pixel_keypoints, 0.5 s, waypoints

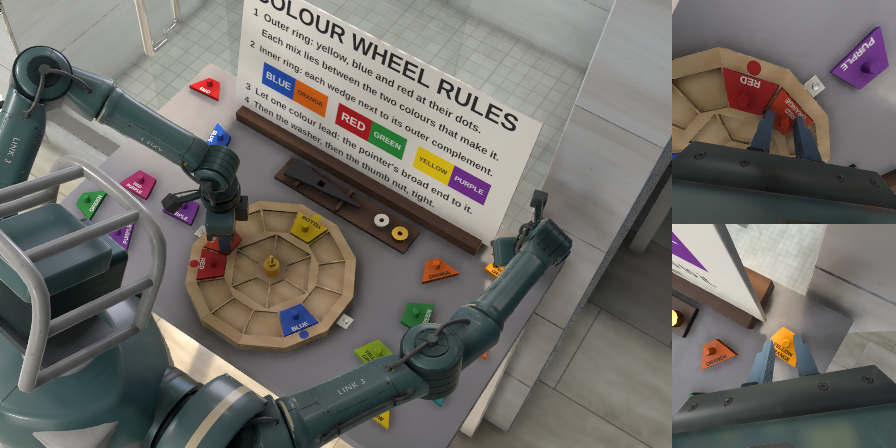R 316 59 1592, -7 14 99, 99 -6 8, 27. L -200 24 1612, -4 55 83, 0 -83 55, 27. Base. Camera 1401, 4 -55 -83

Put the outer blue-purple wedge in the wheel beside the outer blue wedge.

R692536501 L368411501 B500500500
